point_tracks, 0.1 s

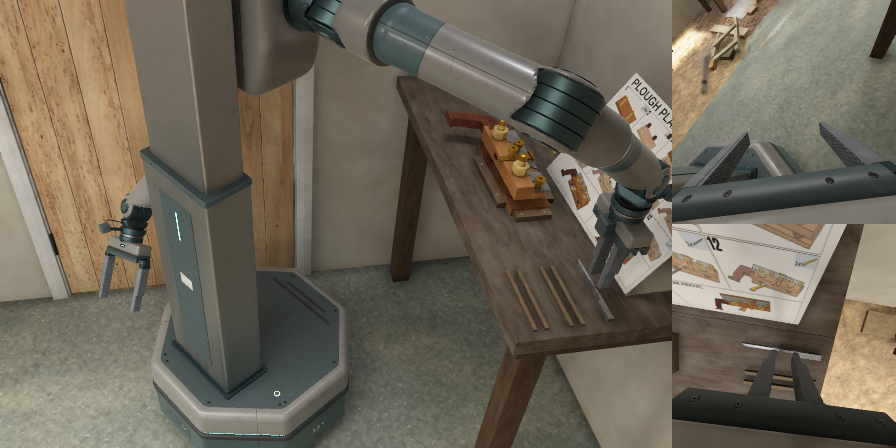R 530 103 1391, -3 74 67, 18 67 -72, 27. L -593 208 1899, -21 98 7, -80 -21 57, 128. Base. Camera 1845, 3 -74 -67
0: (617.9, 230.7, 1.310)
1: (594.1, 266.0, 1.408)
2: (604.8, 282.9, 1.374)
10: (126.7, 256.2, 1.891)
11: (102.1, 291.7, 1.941)
12: (135.6, 306.3, 1.857)
base: (0.000, 0.000, 0.000)

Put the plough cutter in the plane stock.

0: (622.9, 236.0, 1.294)
1: (594.3, 272.7, 1.389)
2: (613.6, 287.2, 1.361)
10: (126.7, 256.2, 1.892)
11: (102.1, 291.7, 1.941)
12: (135.6, 306.2, 1.857)
